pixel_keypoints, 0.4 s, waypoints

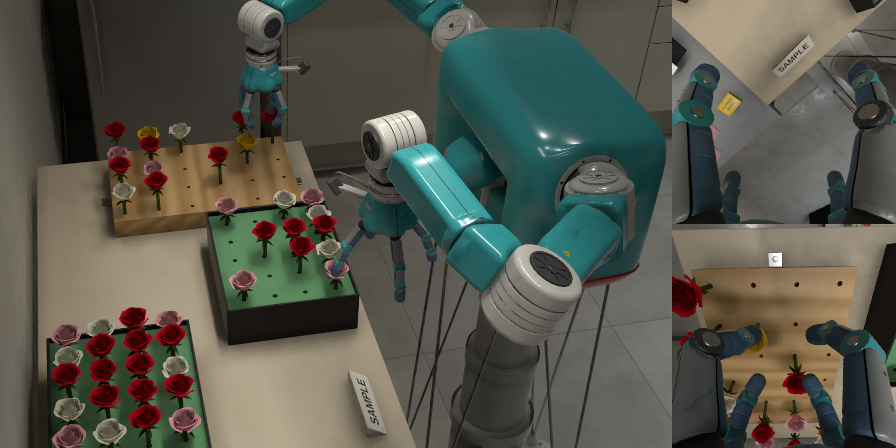R -154 -223 2118, -3 80 60, -54 49 -68, 54, tips 0 -34 123, 33 0 123, 0 34 123, -34 0 123. L 71 56 1499, -3 79 61, -26 -59 76, 126, tips 0 73 123, 73 0 123, 0 -73 123, -73 0 123. Base. Camera 1259, 3 -79 -61

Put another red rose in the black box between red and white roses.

R407245545419308544397331543t500500500i500500500m500500500r500500500 L552457500
